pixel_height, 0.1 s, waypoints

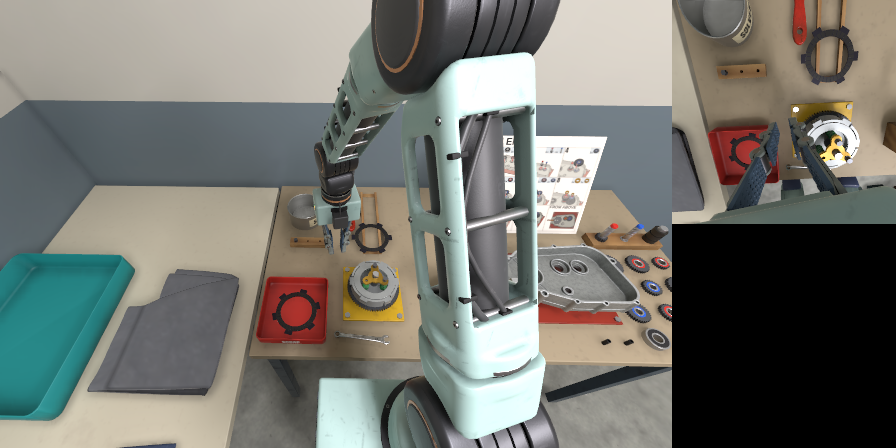R 2 618 436, 1 100 -1, 98 0 19, 20. Base. Camera 752, 0 77 63, 100 0 0

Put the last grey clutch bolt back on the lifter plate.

R321239118501492501500 B500499500
